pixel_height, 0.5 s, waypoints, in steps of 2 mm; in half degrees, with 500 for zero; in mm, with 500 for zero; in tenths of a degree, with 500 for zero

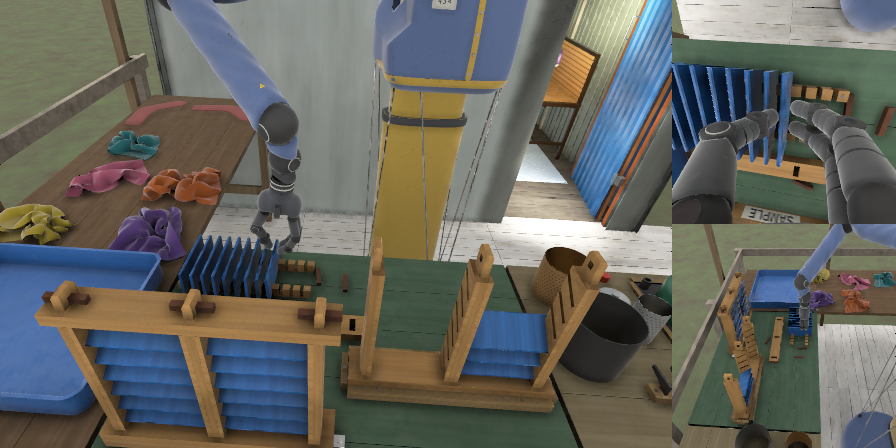R -138 704 857, -13 99 1, 99 13 -5, 14, tips 0 -19 176, 15 18 178, -15 18 178. Base. Camera 1613, 2 59 81, 100 -4 0

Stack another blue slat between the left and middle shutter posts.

R275250441500500501499t500500500i500499500m500500500 B500500500
